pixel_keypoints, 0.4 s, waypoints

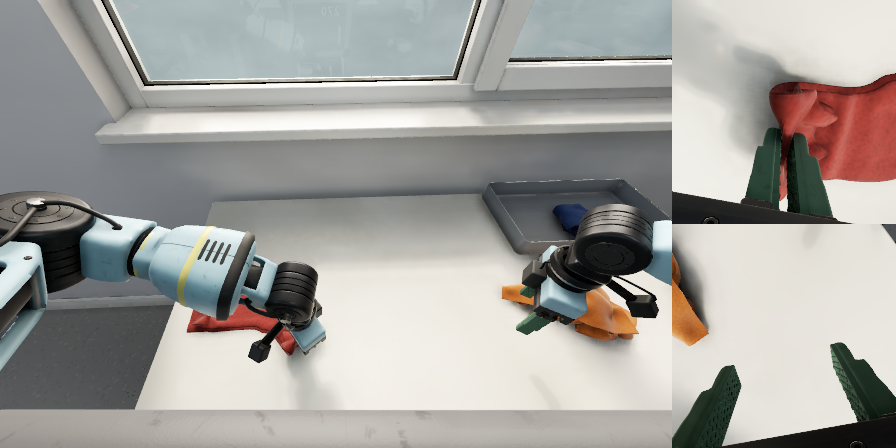R 357 159 500, 0 67 74, -49 65 -58, 70. L -74 234 564, -4 64 77, -62 -62 48, 7. Base. Head 0 48. Camera 1380, 0 -67 -74

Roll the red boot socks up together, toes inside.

R729575500690597500686657500 L448606526458650497463661496 B500500500 E500500
